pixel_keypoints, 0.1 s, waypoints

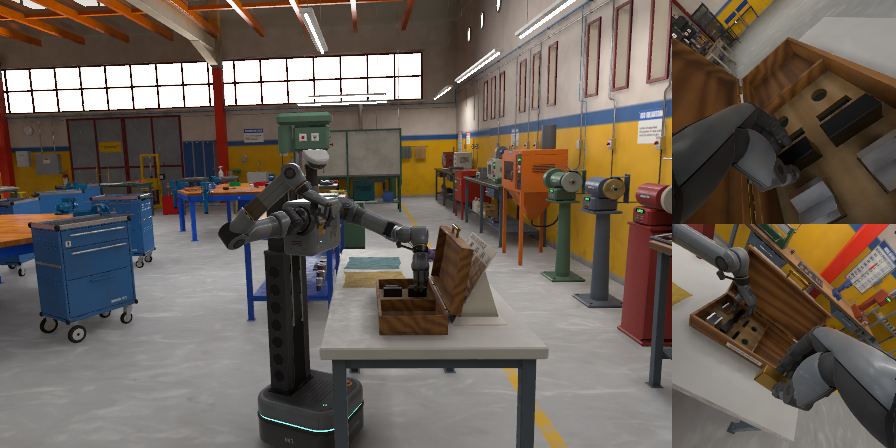R -51 3 1843, 3 99 14, 99 -1 -13, 8, tips 17 33 123, 24 58 125, 6 58 125, -14 43 56. L 334 253 2033, 2 99 16, 6 -17 98, 29, tips 17 -24 124, 26 -69 125, 6 -70 125, -13 -40 66. Base. Camera 1429, -3 -99 -15

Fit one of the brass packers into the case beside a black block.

R484454501484502500488502501t504525490i499484493m500491496r500499501 L580534499579574501581579495t500500500i500499500m500500500r500500500 B500500500
